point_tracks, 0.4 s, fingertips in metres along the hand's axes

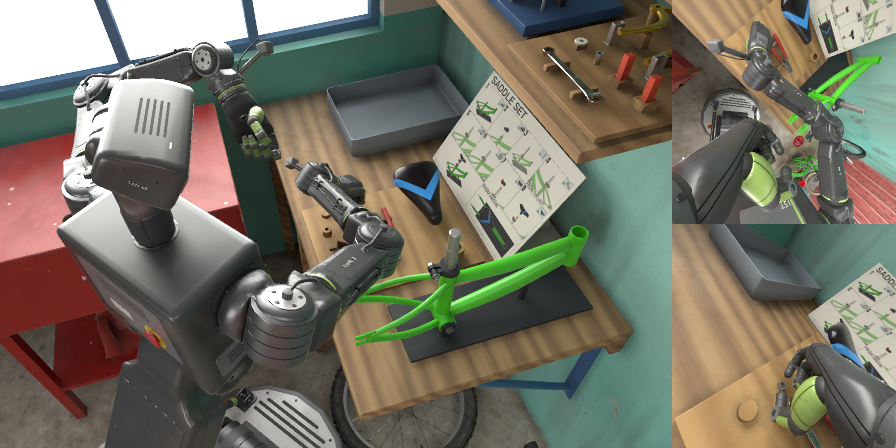R 26 -46 1479, 8 64 77, 71 -57 40, 11, tips 18 28 106, 18 66 107, 7 43 74, -10 40 66, -21 39 60. L -123 -137 1080, 38 75 -54, -30 -45 -84, 9, tips 17 -30 106, 18 -64 108, 7 -44 74, -10 -40 66, -22 -39 59. Base. Camera 1898, -5 -65 -75
0: (341.6, 173.8, 1.387)
1: (340.7, 209.1, 1.473)
2: (349.0, 202.4, 1.485)
3 thumb: (0.018, 0.028, 0.106)
4 index: (0.018, 0.066, 0.107)
5 middle: (0.007, 0.043, 0.074)
6 ring: (-0.010, 0.040, 0.066)
7 little: (-0.021, 0.039, 0.060)
10: (252.6, 111.9, 1.145)
11: (268.4, 147.8, 1.068)
12: (274.3, 156.1, 1.092)
13 thumb: (0.017, -0.030, 0.106)
14 index: (0.018, -0.064, 0.108)
15 middle: (0.007, -0.044, 0.074)
16 ring: (-0.010, -0.040, 0.066)
17 little: (-0.022, -0.039, 0.059)
base: (0.000, 0.000, 0.000)

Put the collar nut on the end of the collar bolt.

0: (347.5, 177.3, 1.396)
1: (345.2, 211.9, 1.483)
2: (354.6, 206.5, 1.493)
3 thumb: (0.018, 0.028, 0.107)
5 middle: (0.007, 0.043, 0.075)
10: (252.5, 111.9, 1.144)
11: (268.3, 147.7, 1.068)
12: (274.2, 156.1, 1.092)
13 thumb: (0.017, -0.030, 0.107)
14 index: (0.018, -0.064, 0.107)
15 middle: (0.007, -0.044, 0.073)
16 ring: (-0.010, -0.041, 0.066)
17 little: (-0.021, -0.039, 0.059)
